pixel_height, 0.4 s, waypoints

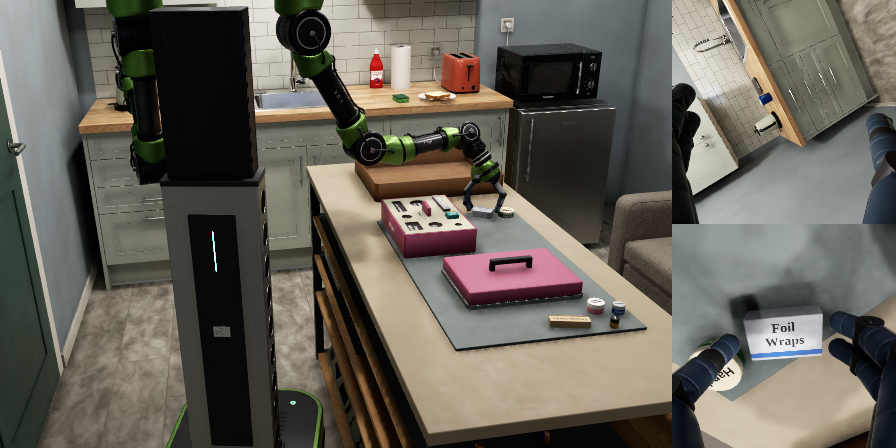R 450 788 2055, 0 100 -1, -90 0 43, 69, tips 0 -44 145, 12 42 147, -12 43 147. L -635 521 2333, 15 45 88, -47 82 -34, 126, tips 0 75 145, 12 -74 147, -12 -74 147. Base. Camera 827, -1 38 93, 100 2 0

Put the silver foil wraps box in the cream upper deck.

R482208032500500500485t500508500i500492500m500492500 L151109307 B500500500
